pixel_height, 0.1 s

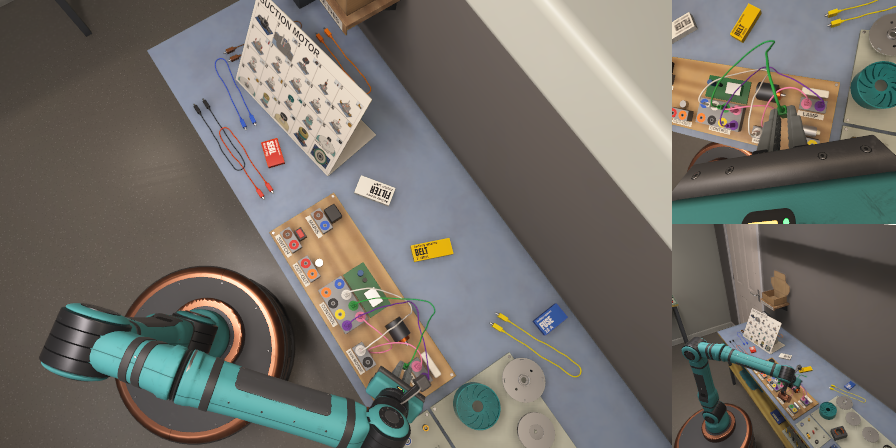R 142 1089 -80, 30 84 44, 82 0 -57, 11. Base. Camera 1268, -1 97 23, 100 1 0

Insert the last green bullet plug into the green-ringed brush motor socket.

R388388140511534490489
